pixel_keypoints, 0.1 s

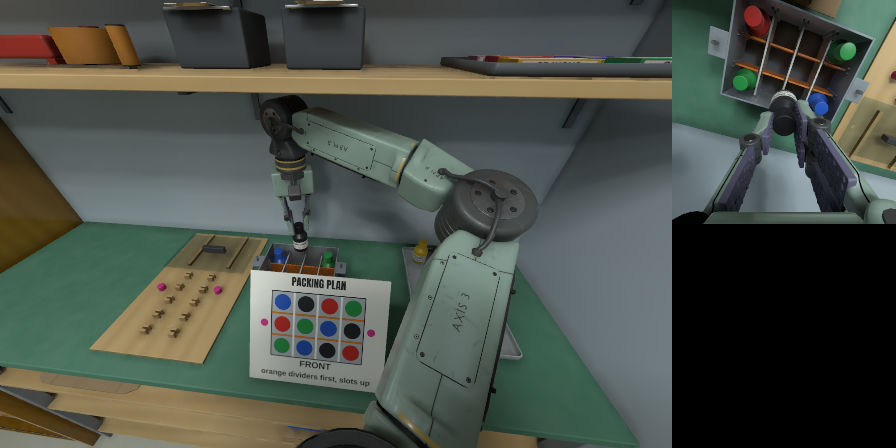R -93 -1 581, 0 80 60, -98 12 -15, 22. Base. Camera 526, 0 -80 -60

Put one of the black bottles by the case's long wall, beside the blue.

R448433502461496502447499503 B500500500
